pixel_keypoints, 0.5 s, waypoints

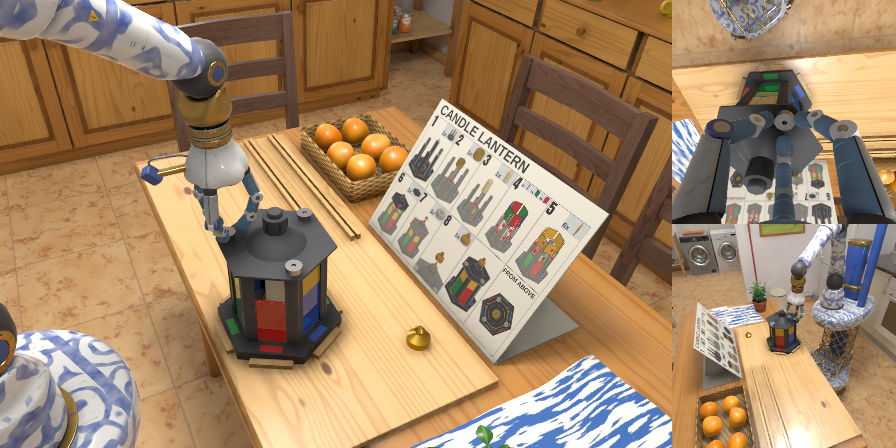R -167 1 888, 4 79 61, 13 -61 79, 28, tips 0 -22 146, 19 11 147, -19 10 147. Base. Camera 763, 3 -79 -61

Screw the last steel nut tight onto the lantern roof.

R379399500403508509380492492t500500500i500500500m500500499
